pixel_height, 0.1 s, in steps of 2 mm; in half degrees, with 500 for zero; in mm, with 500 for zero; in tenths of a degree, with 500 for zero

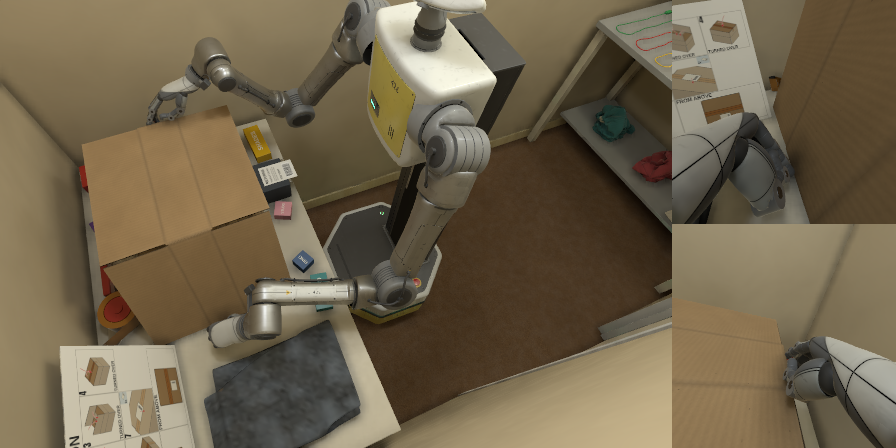R -451 849 812, -14 93 -34, -99 -15 -1, 15, tips 27 85 102, 29 124 129, 6 108 136, -12 120 129. L -290 1094 287, -19 91 38, 90 0 44, 0, tips 22 -47 87, 20 -44 131, 6 -47 81, -11 -43 71. Base. Camera 1886, 2 87 49, 100 -2 0

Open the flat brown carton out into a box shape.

R176125521494481500497t500500501i502494502m500500500r500500500 L224323397506500503500t500499500i501501499m500500500r500500500
